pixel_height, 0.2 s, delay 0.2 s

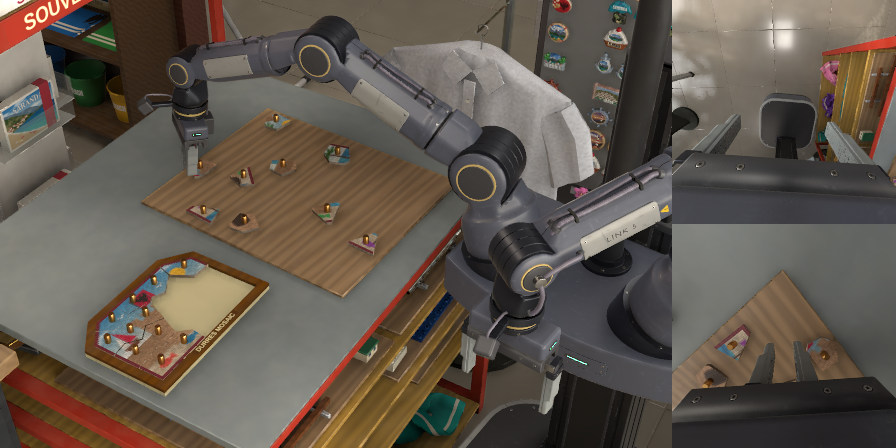R -312 1205 1665, -10 99 -4, -34 0 94, 23. L 217 1045 935, 0 100 0, -78 0 62, 110. Base. Camera 1281, -1 63 77, 100 1 0

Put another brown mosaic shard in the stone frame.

R197150063500474499500 L506381236500500500500 B500500500
